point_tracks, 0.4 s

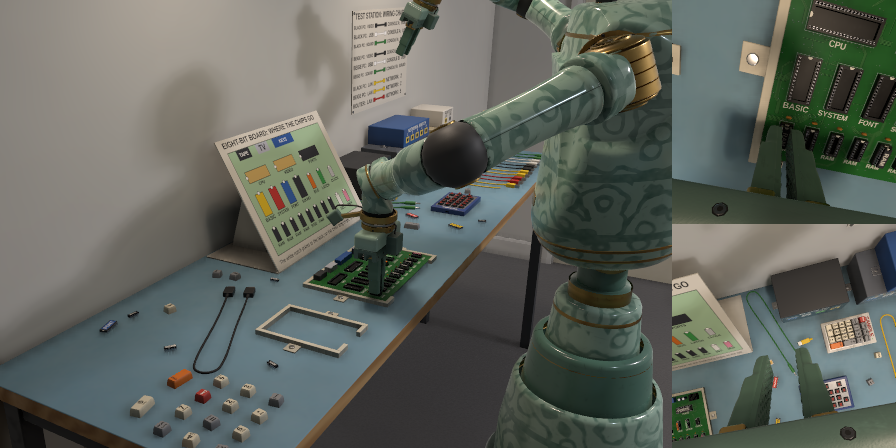R 172 -444 1679, -36 78 52, 49 -31 81, 22. L 78 119 1271, -1 94 35, 47 -30 83, 6. Base. Camera 574, 0 -94 -34
0: (422.9, 4.2, 1.617)
1: (399.1, 49.6, 1.662)
2: (405.9, 48.0, 1.696)
10: (377.3, 226.4, 1.229)
11: (378.1, 282.1, 1.282)
12: (372.4, 287.2, 1.260)
base: (0.000, 0.000, 0.000)

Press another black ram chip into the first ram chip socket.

0: (422.9, 4.2, 1.617)
1: (399.2, 49.6, 1.662)
2: (405.9, 48.0, 1.695)
10: (377.0, 231.9, 1.234)
11: (377.2, 287.8, 1.283)
12: (372.8, 291.8, 1.267)
